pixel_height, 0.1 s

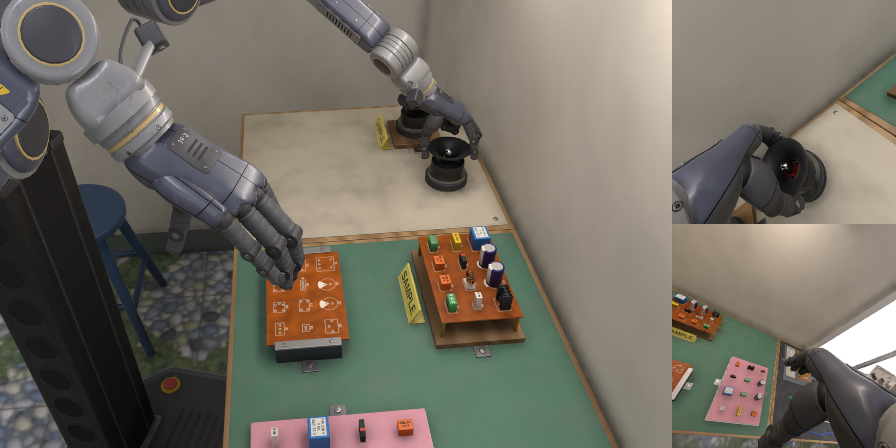R -104 401 452, 0 100 0, 98 0 -21, 96, tips 15 -12 123, 21 106 124, 4 106 125, -13 107 122, -28 104 102. L 210 706 1088, 0 100 0, -100 0 -2, 76, tips 16 -5 124, 24 -101 125, 6 -91 125, -10 -42 56, -22 -42 51. Base. Camera 777, -1 63 77, 100 2 0

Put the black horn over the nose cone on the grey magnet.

R232250377500500500500 L447148079500501500520t500517499i499496500m500485500r500503503l500502505 B500500500
